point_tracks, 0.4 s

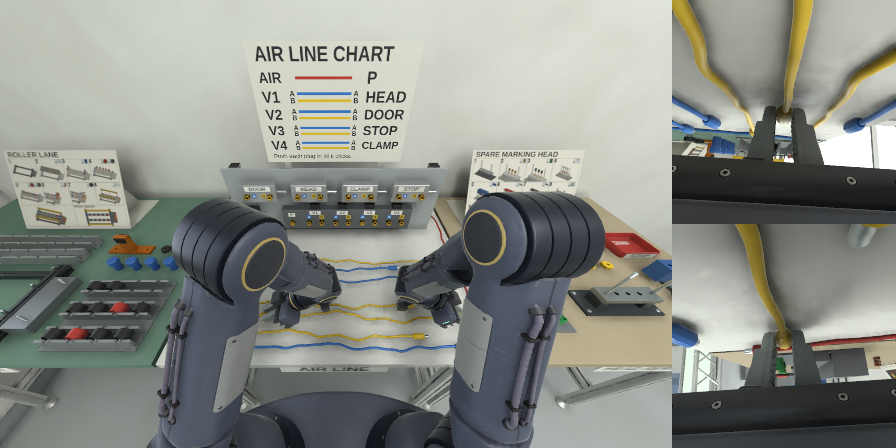R 343 251 626, 74 50 45, 0 -67 74, 14. L -193 251 626, -74 50 45, 0 67 -74, 14. Base. Camera 626, 0 -74 -67
0: (434.2, 297.9, 0.572)
1: (460.1, 318.7, 0.614)
2: (455.1, 307.0, 0.639)
10: (294.6, 297.8, 0.573)
11: (264.7, 318.7, 0.614)
12: (267.4, 306.9, 0.639)
base: (0.000, 0.000, 0.000)

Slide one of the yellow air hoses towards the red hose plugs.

0: (434.0, 297.6, 0.572)
1: (460.6, 320.4, 0.610)
2: (454.1, 304.8, 0.643)
10: (294.7, 297.8, 0.572)
11: (264.3, 320.7, 0.609)
12: (267.9, 305.1, 0.643)
